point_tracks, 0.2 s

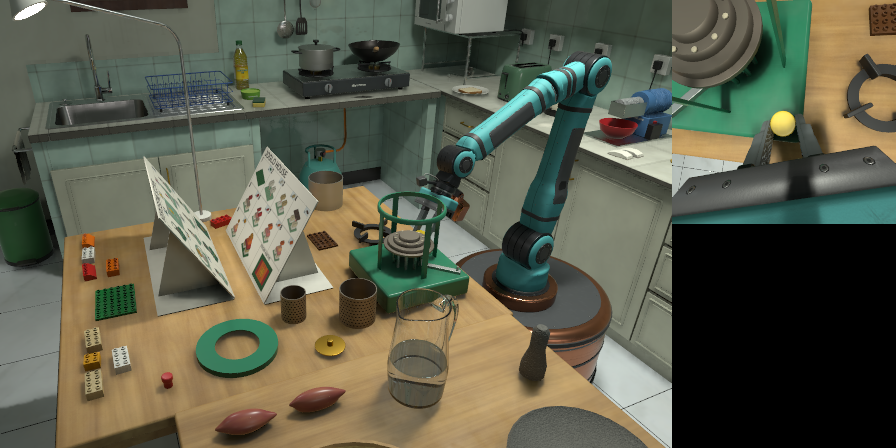R 247 26 1517, -41 91 10, -64 -36 68, 31. Base. Camera 811, 1 -88 -47
0: (439.0, 193.9, 1.505)
1: (427.7, 235.3, 1.499)
2: (414.3, 228.6, 1.534)
base: (0.000, 0.000, 0.000)

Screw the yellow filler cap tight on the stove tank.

0: (439.2, 193.4, 1.504)
1: (427.0, 234.5, 1.500)
2: (414.7, 228.2, 1.533)
